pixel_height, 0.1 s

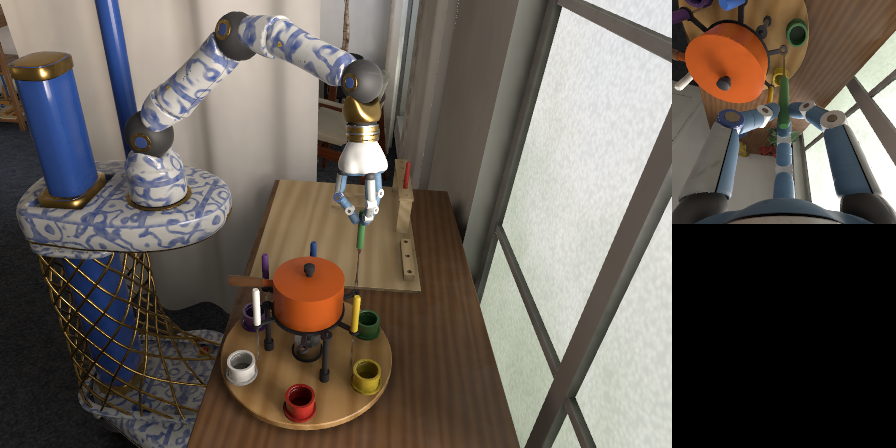R 77 502 807, 7 97 -24, 97 -13 -22, 8, tips 0 -14 146, 11 7 147, -8 4 145. Base. Camera 840, 3 54 84, 100 -5 0

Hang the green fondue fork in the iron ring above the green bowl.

R362219333500500500492t501516491i483485487m511493493 B500500500
